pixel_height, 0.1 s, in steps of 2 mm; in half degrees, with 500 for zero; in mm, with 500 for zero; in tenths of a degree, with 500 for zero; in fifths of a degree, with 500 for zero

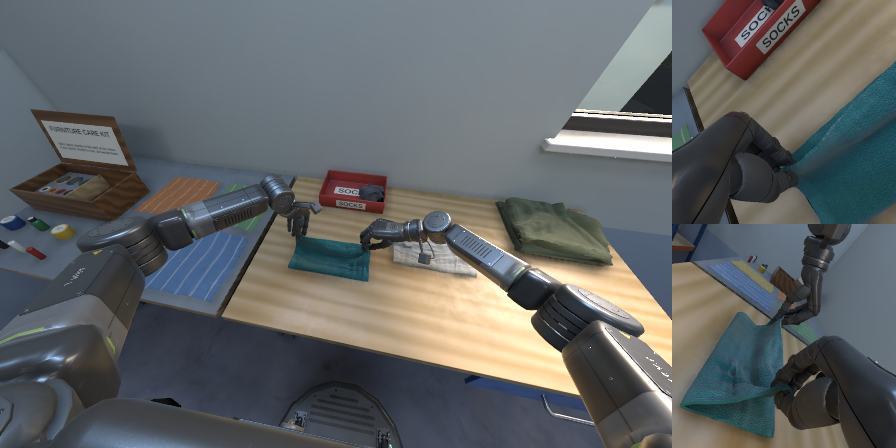R 102 574 441, -39 91 13, -87 -41 27, 0, tips 14 45 122, 23 56 125, 4 56 125, -12 50 122, -28 52 109. L -119 570 486, -8 96 -25, -32 -26 -91, 0, tips 15 -39 125, 22 -53 126, 2 -48 126, -13 -47 121, -27 -49 110. Base. Head 9 46. Camera 1440, 0 73 69, 100 0 0

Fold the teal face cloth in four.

R367247428501500502500t505526486i497482491m500491495r500500500l500500500 L300235430495498501500t505462480i497524489m503509495r500500500 B500500500
